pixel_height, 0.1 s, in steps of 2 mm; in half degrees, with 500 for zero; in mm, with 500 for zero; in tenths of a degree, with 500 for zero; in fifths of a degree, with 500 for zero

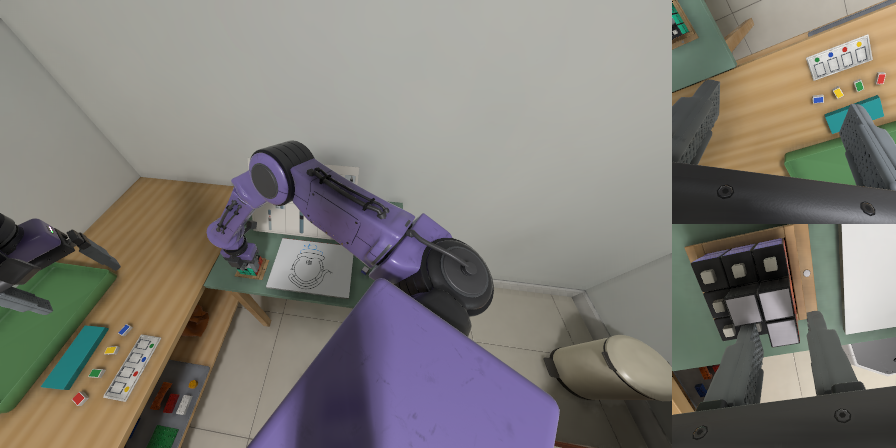R -300 707 360, 0 100 0, 99 0 -14, 36. L -456 377 160, 0 100 0, -64 0 -77, 94. Base. Head -50 52. Camera 1530, 0 79 61, 100 0 0

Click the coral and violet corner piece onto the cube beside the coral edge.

R249262423500501500500 L077282576 B500500500 E501500
